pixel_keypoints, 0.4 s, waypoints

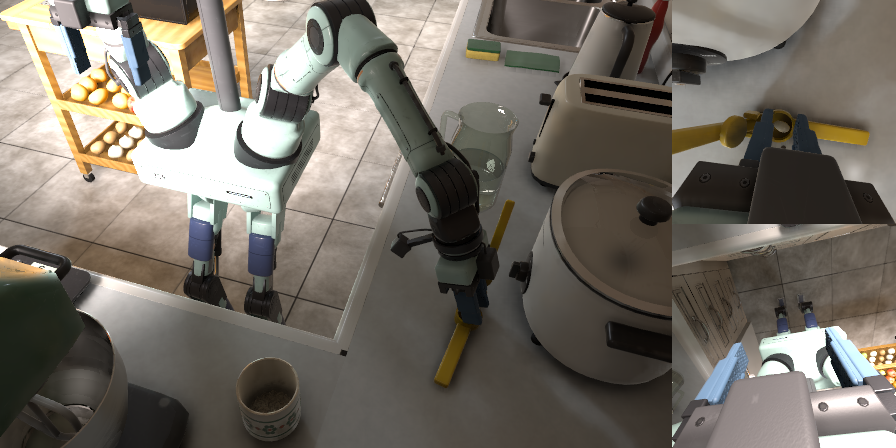R -333 -230 751, -2 72 70, -95 -22 21, 94. L 216 130 788, 31 79 52, -47 61 -64, 26. Camera 1610, 2 -72 -70

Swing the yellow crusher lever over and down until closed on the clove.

R249144500 L644437429651552441656533429
